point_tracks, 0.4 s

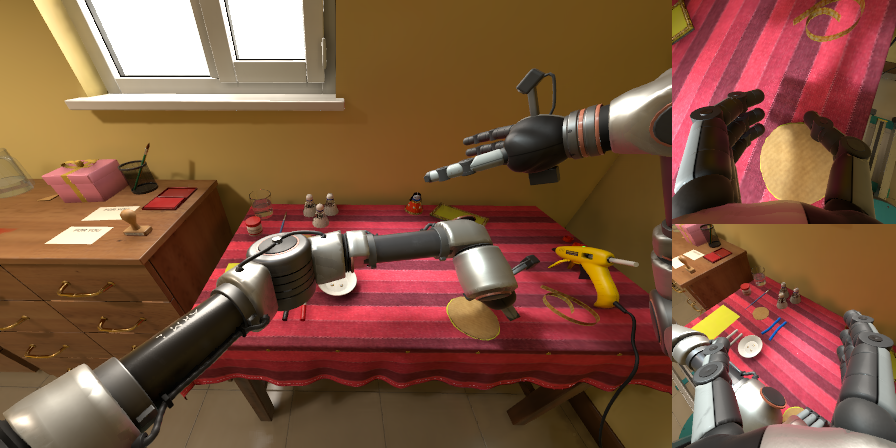R 219 -111 418, -56 1 83, 75 -43 51, 126, tips 0 -75 145, 23 74 147, 0 74 147, -23 74 147. L 383 167 554, 59 36 73, 30 74 -60, 45, tips 0 32 145, 23 -30 146, 0 -30 146, -23 -30 146. Base. Camera 520, 0 -80 -60
0: (542.0, 142.0, 0.319)
1: (434.6, 174.7, 0.381)
2: (473.4, 150.6, 0.455)
3: (0.000, -0.075, 0.145)
4: (0.023, 0.074, 0.147)
5: (0.000, 0.074, 0.147)
6: (-0.023, 0.074, 0.147)
10: (489.2, 284.2, 0.466)
11: (504.1, 305.3, 0.534)
12: (484.8, 280.2, 0.573)
13: (0.000, 0.032, 0.145)
14: (0.023, -0.030, 0.146)
15: (0.000, -0.030, 0.146)
16: (-0.023, -0.030, 0.146)
base: (0.000, 0.000, 0.000)

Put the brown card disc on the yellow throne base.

0: (542.3, 142.1, 0.319)
1: (434.9, 174.8, 0.381)
2: (473.7, 150.7, 0.455)
10: (479.1, 284.4, 0.467)
11: (495.2, 305.5, 0.535)
12: (476.5, 280.4, 0.574)
13: (0.000, 0.033, 0.145)
base: (0.000, -0.019, 0.000)
